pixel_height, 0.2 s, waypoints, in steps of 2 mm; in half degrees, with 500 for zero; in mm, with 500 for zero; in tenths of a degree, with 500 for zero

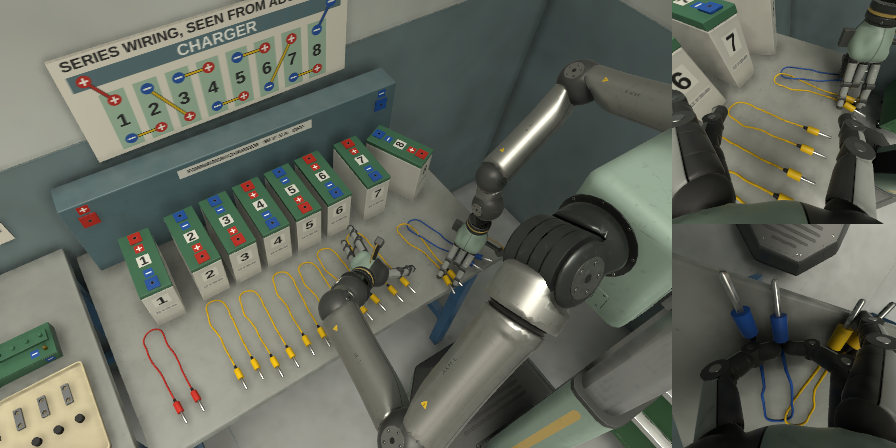R 380 1174 701, -6 100 -7, -58 -9 -81, 1, tips 0 -12 129, 23 82 143, 0 7 131, -23 86 142. L 144 1040 632, 41 53 74, 85 7 -52, 126, tips 0 76 145, 23 -103 129, 0 -74 147, -23 -103 129. Base. Camera 1918, 2 82 57, 100 -2 0

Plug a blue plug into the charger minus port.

R454255371500500500499t500504498i500495502m500493496r500502499 L383253439500500500500t500500500i500500499r500500499 B500500500
